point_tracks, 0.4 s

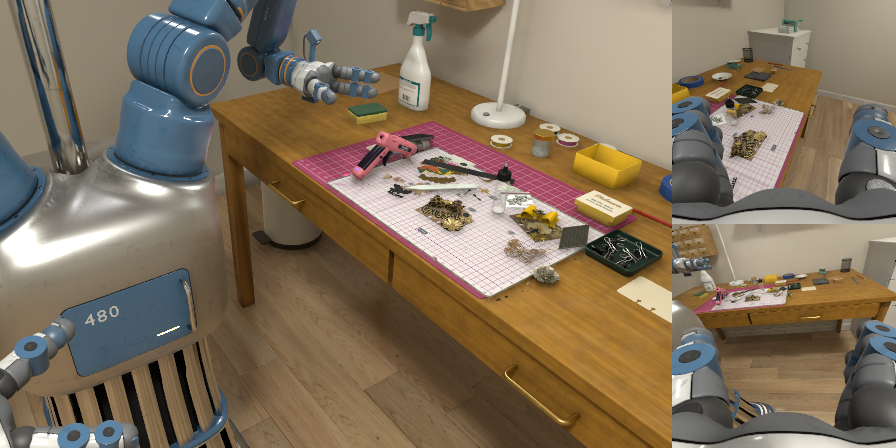R -223 145 519, 77 -27 58, 61 57 -55, 115, tips 0 -72 116, 15 70 117, -15 70 117. L 24 -249 1101, 81 37 -45, -57 33 -75, 115, tips 0 72 116, 15 -71 117, -15 -71 117. Camera 642, 1 -84 -54
0: (-81.0, 456.0, 0.450)
1: (53.7, 336.5, 0.556)
2: (110.9, 448.1, 0.482)
3: (0.000, -0.072, 0.116)
4: (0.015, 0.070, 0.117)
5: (-0.015, 0.070, 0.117)
10: (297.2, 72.5, 1.155)
11: (327.0, 95.4, 1.050)
12: (366.8, 83.6, 1.152)
13: (0.000, 0.072, 0.116)
14: (0.015, -0.071, 0.117)
15: (-0.015, -0.071, 0.117)

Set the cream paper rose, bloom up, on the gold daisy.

10: (302.4, 76.7, 1.146)
11: (334.0, 102.9, 1.049)
12: (370.2, 91.0, 1.139)
13: (0.000, 0.060, 0.116)
14: (0.015, -0.058, 0.117)
15: (-0.015, -0.058, 0.117)
